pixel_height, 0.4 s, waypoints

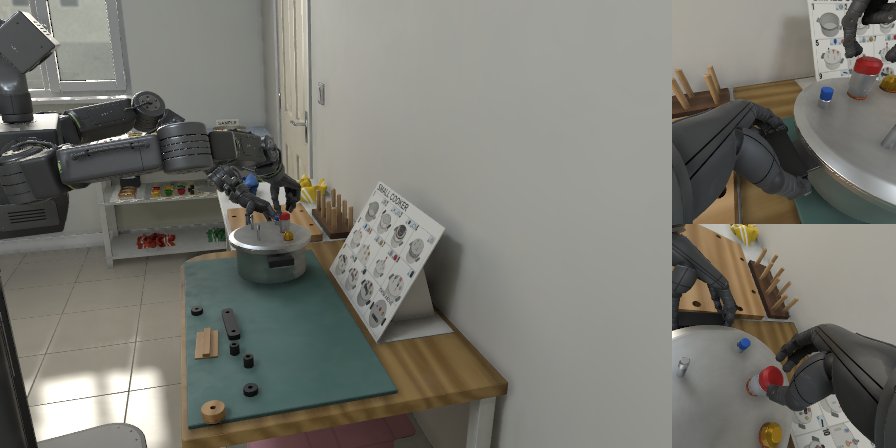R -139 443 1384, 0 100 0, 57 0 82, 27, tips 12 22 104, 21 65 106, 5 59 105, -8 34 56, -17 33 50. L -213 533 1493, 18 77 -62, -96 0 -27, 60, tips 13 -2 104, 18 -75 105, 3 -75 105, -11 -76 102, -23 -77 91. Base. Camera 624, 0 33 94, 100 0 0

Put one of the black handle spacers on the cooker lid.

R282202199500500500494t500500500i499492500m500498500r500500500l500500499 L262226091500500500485t499496500i499505500m500503500r501500500l500500500 B500500500
